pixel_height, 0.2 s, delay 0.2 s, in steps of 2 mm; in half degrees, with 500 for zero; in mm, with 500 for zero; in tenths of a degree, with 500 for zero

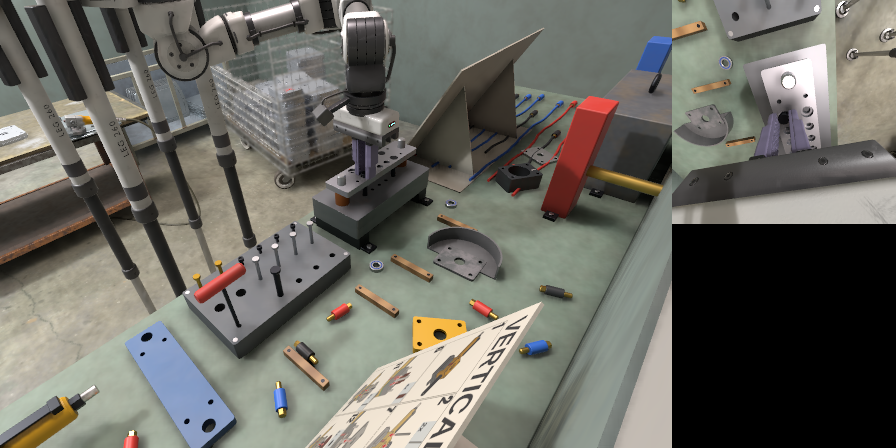R 37 362 619, 0 100 1, -73 -1 69, 15. Base. Camera 1343, -3 62 78, 100 5 0

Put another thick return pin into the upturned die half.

R365169490500500500512 B500500500
